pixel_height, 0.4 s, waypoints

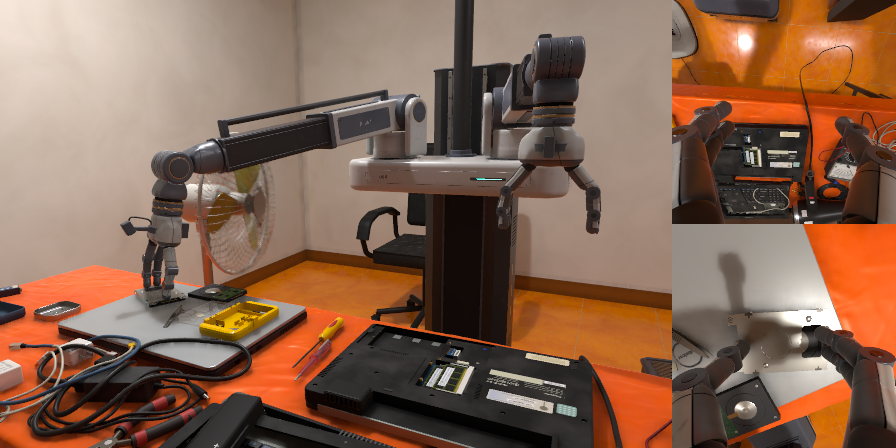R -371 297 902, -17 98 -10, -61 -3 79, 73, tips 0 -45 145, 12 40 147, -12 49 147. L 330 148 720, -1 100 -1, 87 0 -49, 110, tips 0 64 146, 12 -62 147, -12 -62 147. Camera 346, -1 20 98, 100 3 0

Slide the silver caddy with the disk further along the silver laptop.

R158285047499500499515t500492500i500511500m500503500 L545220198500500500501t500500500i500500500m500500500
